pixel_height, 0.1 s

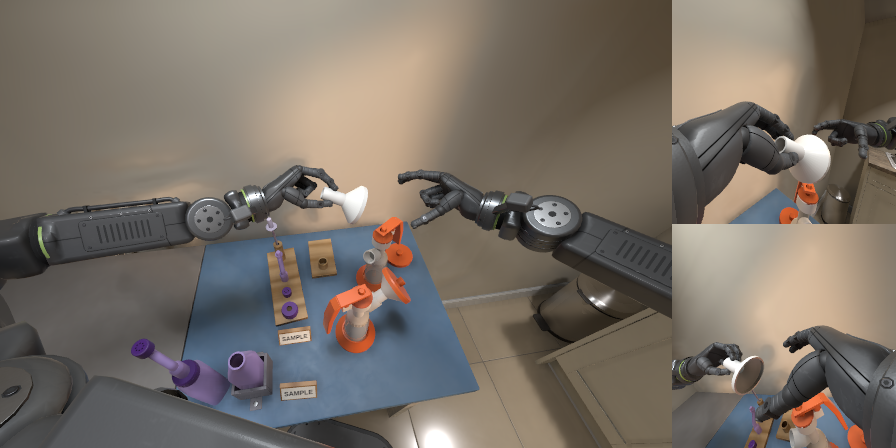R 132 333 345, -93 36 -2, -9 -18 98, 81, tips 13 -10 103, 20 89 104, 5 90 105, -8 33 55, -18 33 50. L -13 330 355, 92 39 -4, -24 47 -85, 16, tips 13 -25 104, 20 -53 105, 5 -55 105, -9 -36 47, -18 -35 43. Base. Camera 658, 0 76 65, 100 0 0

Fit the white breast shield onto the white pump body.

R404194330494505521500t500500500i500500500m500500500r500500499l500500499 L337188335498499482486t501484495i499507498m500509497r500500500l500500500 B500500500
